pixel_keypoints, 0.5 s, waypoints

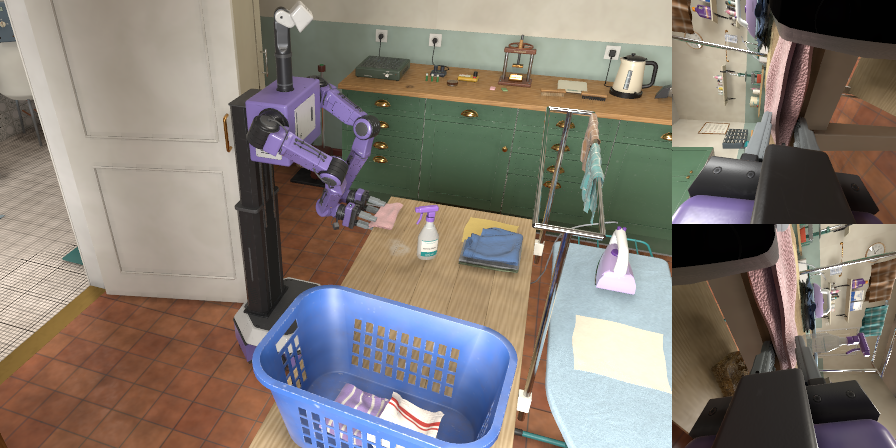R 153 -4 2334, 93 33 -20, 16 -80 -57, 32. L 198 -70 2443, 93 33 -19, -16 80 57, 34. Base. Camera 2032, -1 -85 -53

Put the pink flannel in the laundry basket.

R508481499534501497536489500 L517460500542477497543466501 B500500500
